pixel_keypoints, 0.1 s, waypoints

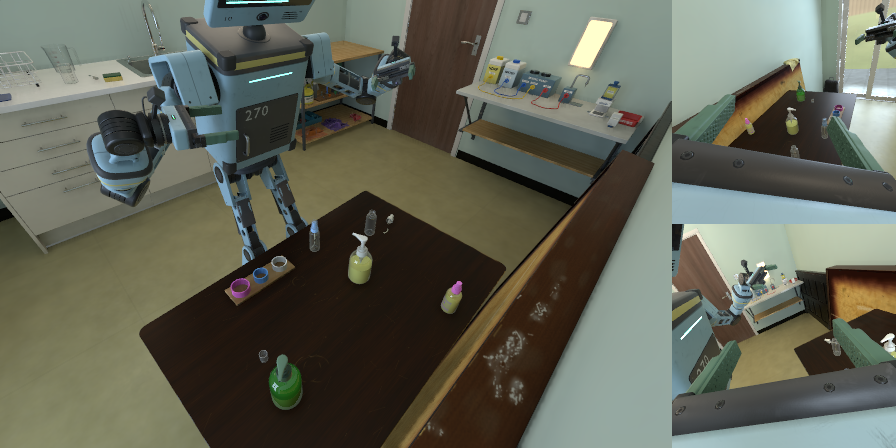R -263 -240 739, 84 -27 48, 52 67 -54, 110. L 180 -462 1012, -23 68 -70, -90 11 41, 110. Base. Camera 1545, 4 -76 -65

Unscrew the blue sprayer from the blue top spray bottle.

R333356500380328499398368499 L558267500535294500574276500 B515541478
